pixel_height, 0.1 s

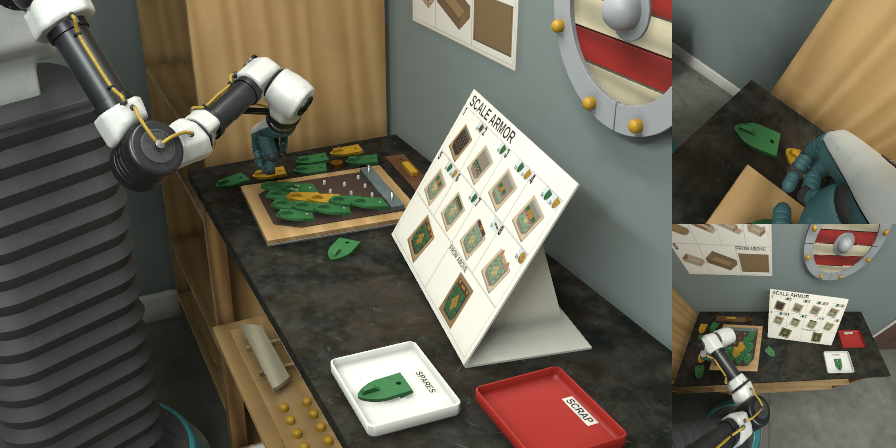R -175 697 1661, -9 100 0, -37 -3 93, 3, tips 17 34 106, 18 60 108, 6 44 74, -10 40 66, -22 39 59. Base. Camera 748, -2 44 90, 100 4 0

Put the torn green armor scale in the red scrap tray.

R281176050496507506501t500499500i501500500m500500500r500500500l501500499 B500500500
